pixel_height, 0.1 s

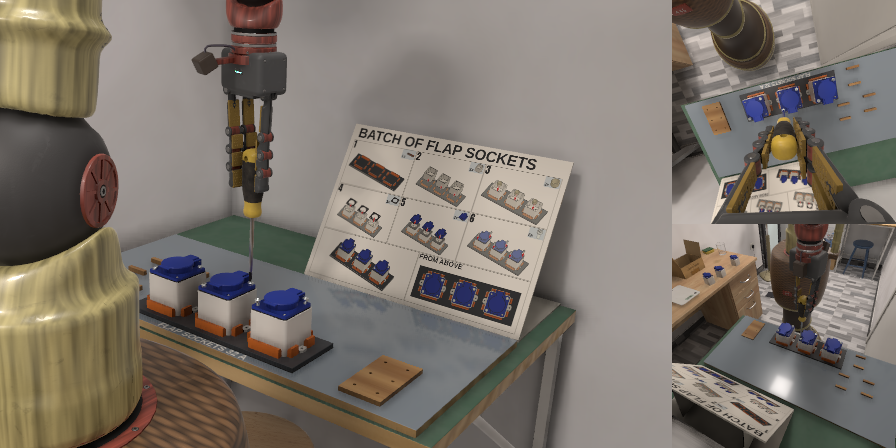R -108 304 1130, 0 100 0, -68 0 73, 31. Camera 559, 1 31 95, 100 -5 0

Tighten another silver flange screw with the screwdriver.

R250174255500442500491
